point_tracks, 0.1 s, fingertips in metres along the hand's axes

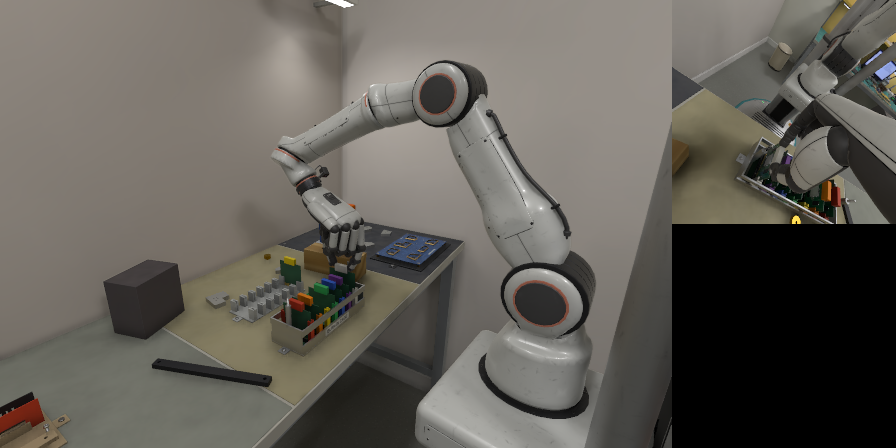R 15 95 903, 1 95 31, 82 17 -55, 18, tips 22 40 176, 22 94 178, 9 64 90, -15 60 80, -31 60 73. Base. Camera 494, -1 -95 -30
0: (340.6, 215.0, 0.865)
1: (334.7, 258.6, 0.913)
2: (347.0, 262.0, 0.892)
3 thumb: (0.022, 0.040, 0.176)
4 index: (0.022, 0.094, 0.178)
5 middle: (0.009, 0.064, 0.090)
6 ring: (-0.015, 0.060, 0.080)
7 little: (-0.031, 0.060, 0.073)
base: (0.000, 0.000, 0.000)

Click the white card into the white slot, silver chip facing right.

0: (340.7, 221.1, 0.870)
1: (337.2, 264.8, 0.914)
2: (344.5, 267.0, 0.901)
3 thumb: (0.023, 0.052, 0.173)
4 index: (0.023, 0.082, 0.175)
5 middle: (0.009, 0.063, 0.090)
6 ring: (-0.014, 0.060, 0.080)
7 little: (-0.030, 0.059, 0.073)
